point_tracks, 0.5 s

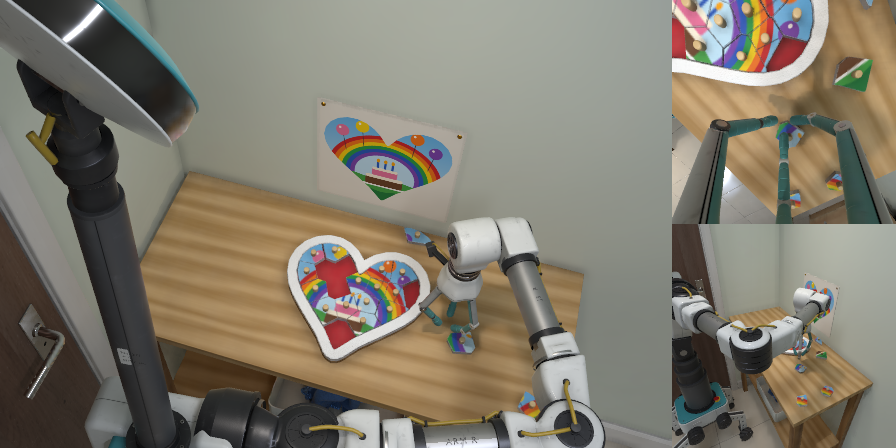R 227 196 1589, -3 56 83, 99 -11 11, 22, tips 0 -17 199, 15 9 199, -15 9 199. Base. Camera 1472, 2 -57 -82
0: (455.9, 290.2, 1.490)
1: (436.8, 320.7, 1.587)
2: (456.8, 318.1, 1.591)
3: (0.000, -0.017, 0.199)
4: (0.015, 0.009, 0.199)
5: (-0.015, 0.009, 0.199)
base: (0.000, 0.000, 0.000)

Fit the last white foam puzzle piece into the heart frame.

0: (474.9, 305.9, 1.484)
1: (454.8, 335.8, 1.580)
2: (474.7, 333.2, 1.585)
3: (0.000, -0.018, 0.199)
4: (0.014, 0.009, 0.199)
